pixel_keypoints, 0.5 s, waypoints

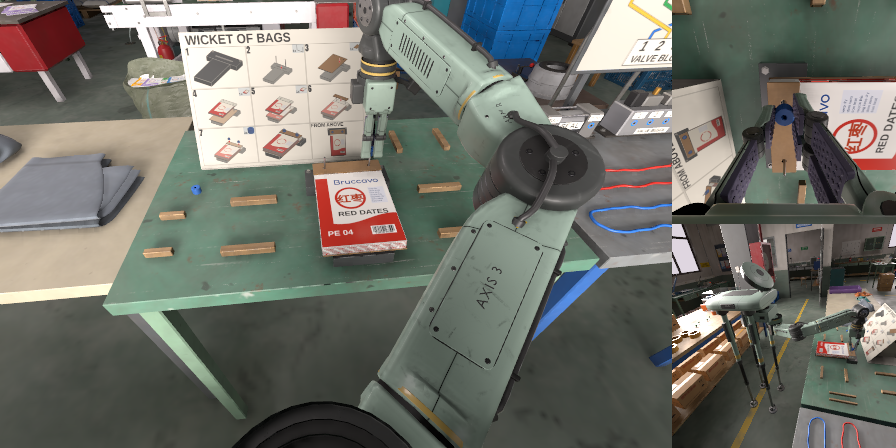R 75 -167 657, 0 70 71, 10 71 -70, 17. Base. Camera 450, 0 -70 -71

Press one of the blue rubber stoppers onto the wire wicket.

R538308516532387505534395523
